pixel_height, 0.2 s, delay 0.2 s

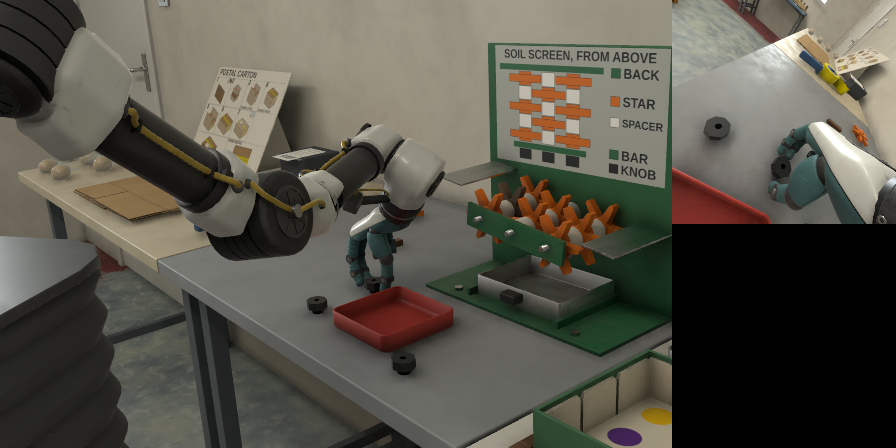R 23 462 1155, 0 100 0, -55 0 84, 41, tips 15 19 124, 23 74 125, 6 74 125, -10 41 65, -21 39 59. Base. Camera 480, -2 30 95, 100 8 0

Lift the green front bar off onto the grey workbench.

R376266046501496490505t500498500i500503500m501503500r500500500l500500499 B500500500
